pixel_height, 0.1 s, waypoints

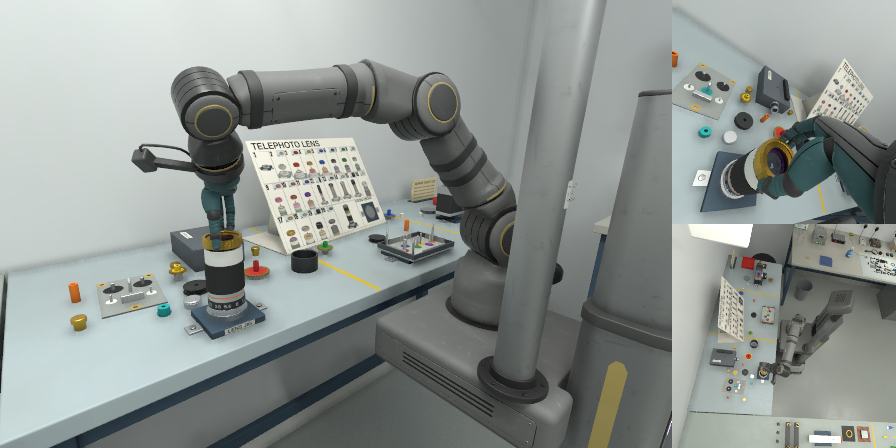R -173 172 531, -1 100 -1, -12 1 99, 51, tips 14 8 105, 21 71 106, 6 72 105. Base. Camera 314, 0 27 96, 100 -2 0

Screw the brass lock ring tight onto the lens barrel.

R222235142500509499485t500528494i498485498m499485497 B500500500
